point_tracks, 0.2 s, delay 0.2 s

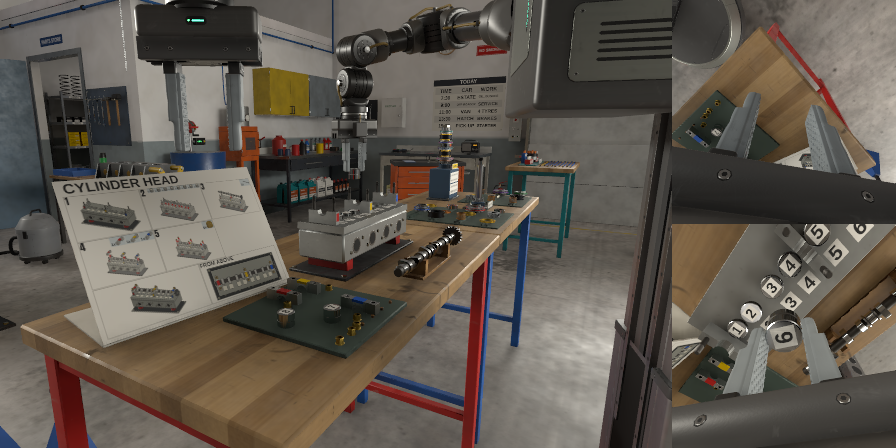R 47 -150 1148, 0 98 20, 92 -8 37, 31. L -130 -87 445, 0 98 21, -100 2 -7, 42. Base. Camera 343, 0 -98 -21
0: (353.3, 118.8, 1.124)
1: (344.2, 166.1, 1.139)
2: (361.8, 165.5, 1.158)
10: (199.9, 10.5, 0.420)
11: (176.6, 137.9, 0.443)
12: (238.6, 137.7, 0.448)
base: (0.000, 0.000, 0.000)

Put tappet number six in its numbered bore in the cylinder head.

0: (365.0, 130.4, 1.218)
1: (361.0, 173.5, 1.245)
2: (368.0, 173.6, 1.242)
10: (199.7, 10.6, 0.420)
11: (176.4, 138.0, 0.443)
12: (238.4, 137.8, 0.448)
